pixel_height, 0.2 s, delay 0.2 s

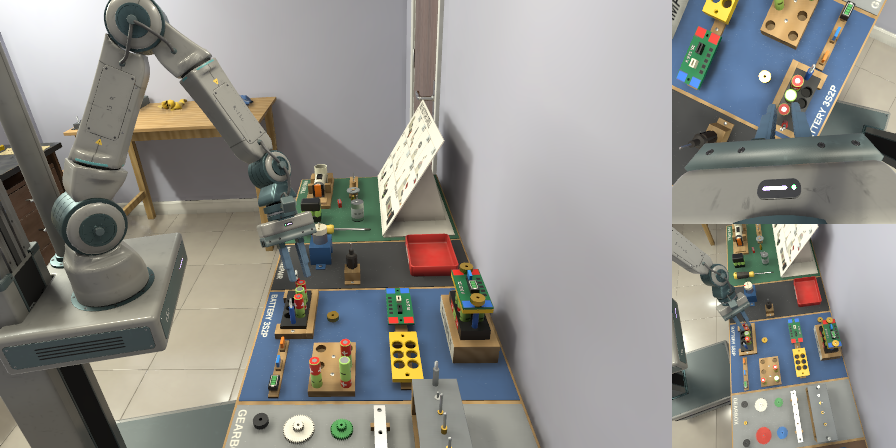R -111 536 780, 21 88 -42, -89 0 -46, 21. Base. Camera 623, -3 48 88, 100 6 0

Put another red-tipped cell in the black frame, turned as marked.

R309284099499490499506 B500500500
